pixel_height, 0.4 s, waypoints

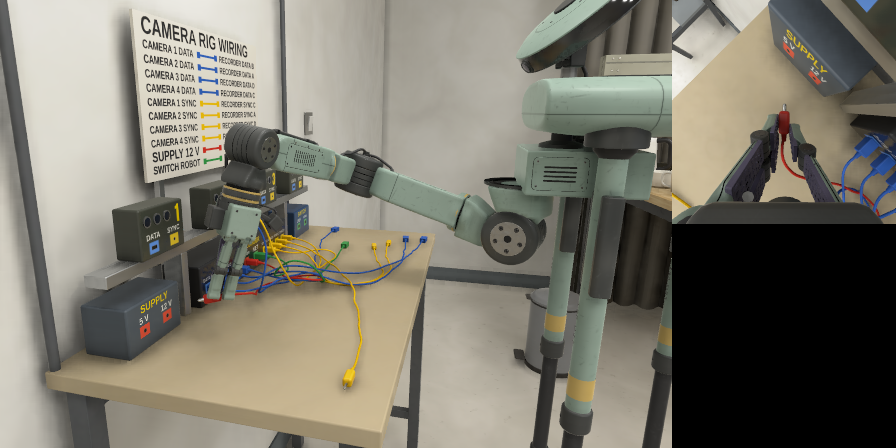R -198 293 764, -24 96 -14, -51 0 86, 13. Base. Camera 381, 0 23 97, 100 0 0

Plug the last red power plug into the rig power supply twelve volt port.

R215293081499534499487
